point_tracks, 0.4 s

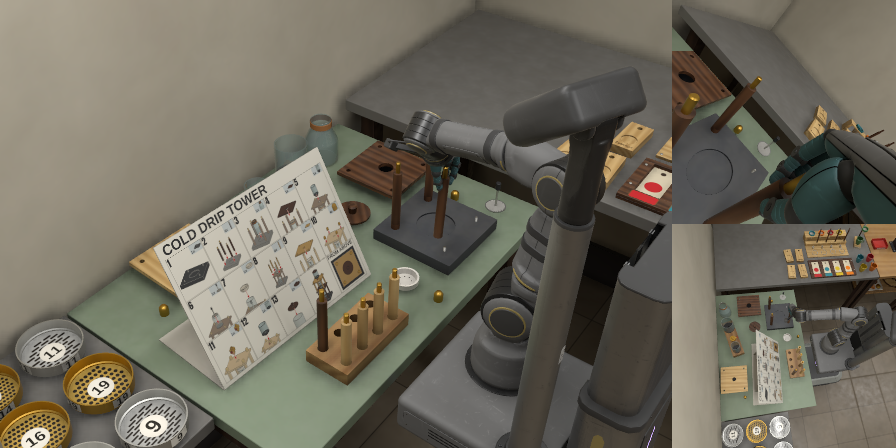R 216 -85 1713, 3 75 66, 59 -55 60, 14, tips 13 26 105, 18 52 106, 4 53 106. Base. Camera 1237, -1 -77 -63
0: (445.5, 131.7, 1.634)
1: (437.8, 185.0, 1.703)
2: (446.4, 176.4, 1.723)
3: (0.013, 0.026, 0.105)
4: (0.018, 0.052, 0.106)
5: (0.004, 0.053, 0.106)
base: (0.000, 0.000, 0.000)

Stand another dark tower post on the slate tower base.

0: (476.2, 111.4, 1.700)
1: (469.0, 161.4, 1.774)
2: (475.6, 157.4, 1.783)
3: (0.013, 0.034, 0.103)
4: (0.018, 0.048, 0.104)
5: (0.004, 0.050, 0.104)
